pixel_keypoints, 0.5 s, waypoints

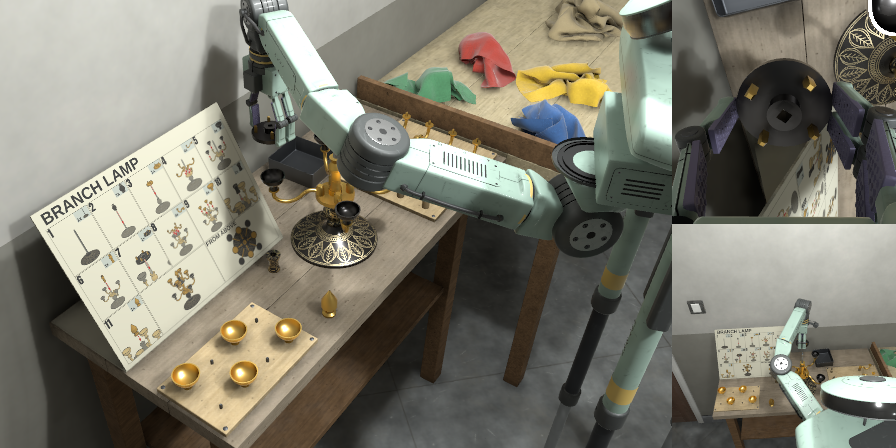R -131 -191 1470, -2 77 64, 72 45 -52, 75. Base. Camera 981, 2 -77 -64

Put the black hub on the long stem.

R469221382446310376492319401 B500500500
